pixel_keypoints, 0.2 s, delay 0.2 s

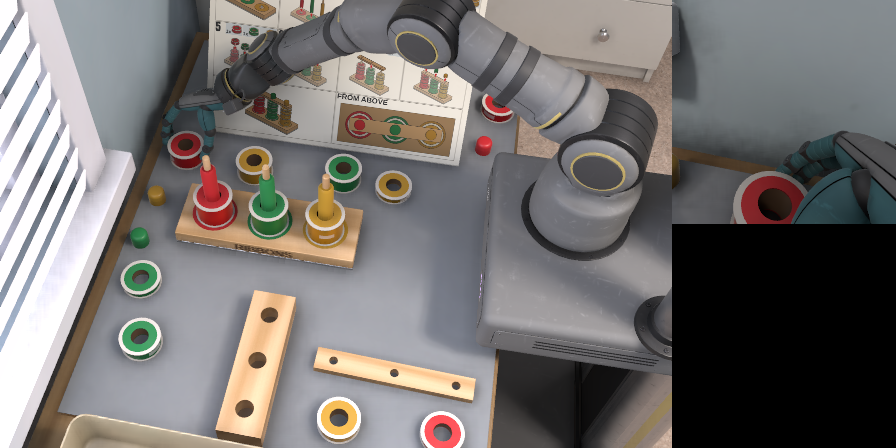R -239 -125 1356, -26 85 46, -87 -41 26, 54, tips 13 6 105, 20 74 105, 5 73 106. Base. Camera 1848, 2 -56 -83

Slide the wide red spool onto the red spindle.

R366283504366396505337375502t500512499i499496500m500495499 B500500500
